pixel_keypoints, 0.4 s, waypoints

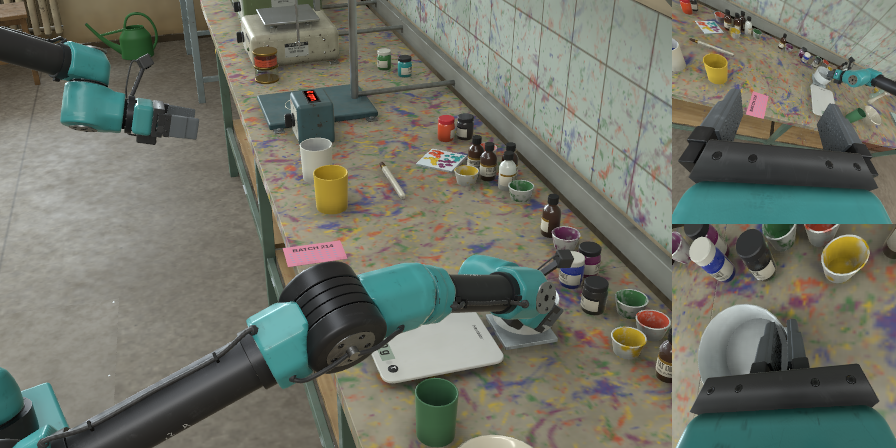R 372 154 1451, 68 32 66, 46 52 -72, 11. L -275 -190 1558, 96 11 27, 23 30 -93, 94. Camera 948, -4 -86 -50

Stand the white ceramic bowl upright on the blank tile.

R675611505708632502715641507 L289334500
